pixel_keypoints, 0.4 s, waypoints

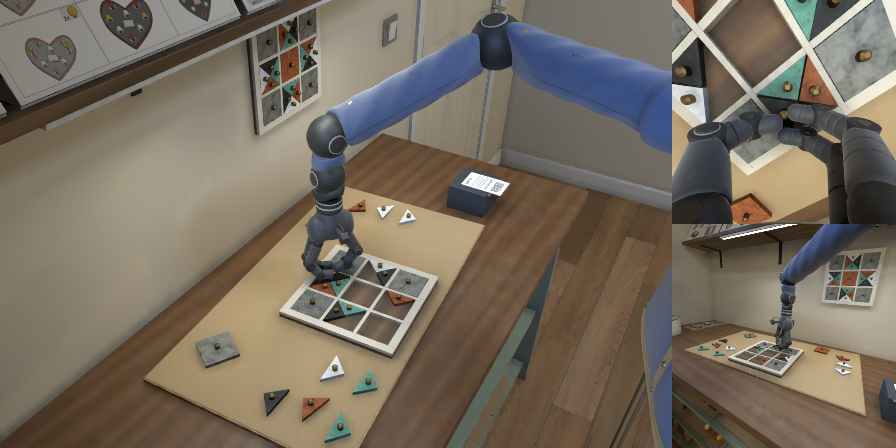R -9 115 1499, 3 84 54, -93 22 -29, 0, tips 0 -13 159, 15 13 160, -15 3 157. Base. Camera 1004, -1 -81 -58

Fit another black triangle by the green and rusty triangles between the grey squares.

R495513497499570501492573501t500503499i500493497m500503502 B500500500
